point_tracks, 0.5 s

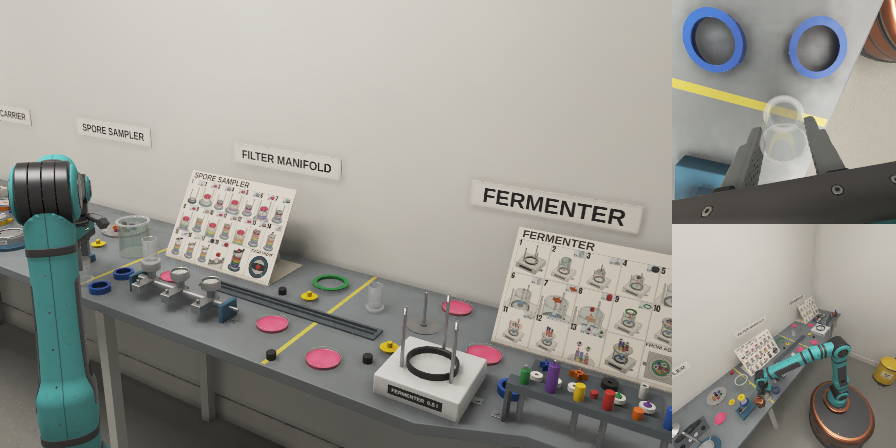R -740 114 1690, -3 95 32, -2 32 -95, 42. Base. Camera 745, 3 -94 -33
0: (76.9, 223.3, 1.651)
1: (86.1, 258.1, 1.719)
2: (77.0, 266.3, 1.660)
base: (0.000, 0.000, 0.000)

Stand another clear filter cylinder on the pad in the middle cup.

0: (77.0, 216.7, 1.641)
1: (86.1, 252.1, 1.708)
2: (77.5, 259.7, 1.653)
